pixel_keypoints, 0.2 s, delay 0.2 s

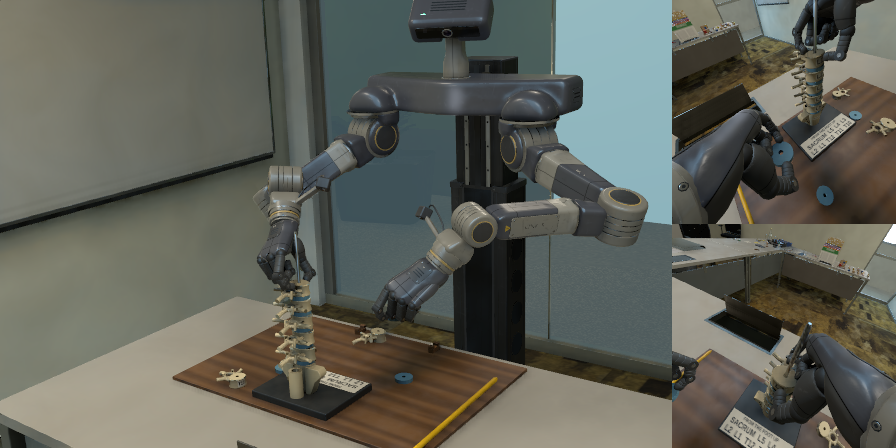R -67 123 1608, 39 92 -1, -50 20 -84, 25, tips 16 19 107, 17 74 107, 6 44 65, -10 42 58, -22 41 52. L 112 179 1606, -19 80 58, 82 -20 54, 18, tips 17 -24 107, 17 -69 108, 6 -44 64, -10 -41 57, -22 -41 52. Base. Camera 780, -6 -96 -27

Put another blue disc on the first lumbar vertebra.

R430490508461571509447581506t500499500i500502500m500500508r500499505l500499505 L542499490532572488523577492t500495498i501507497m500499499r500498499l500499499 B500500500
